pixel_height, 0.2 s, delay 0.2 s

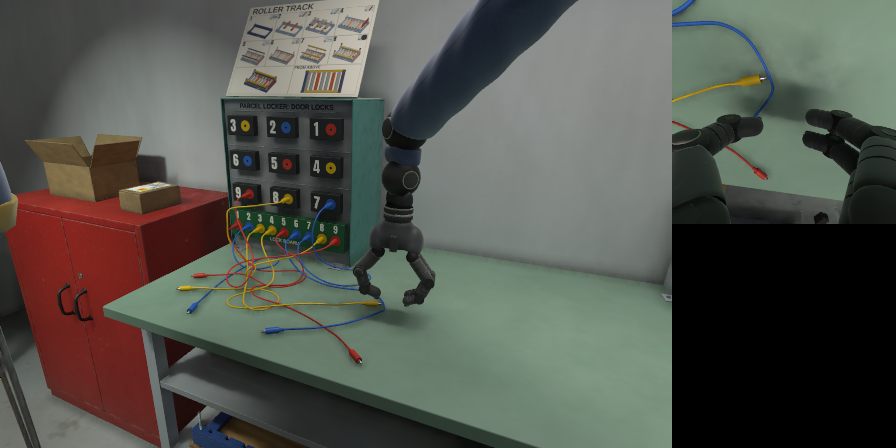R 124 415 750, -3 100 -7, 96 1 -28, 48, tips 0 -36 159, 15 34 160, -15 34 160. Base. Camera 464, 0 31 95, 100 -1 0

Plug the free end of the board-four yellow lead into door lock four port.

R389295056500532497476t500511500i500487500m500487500
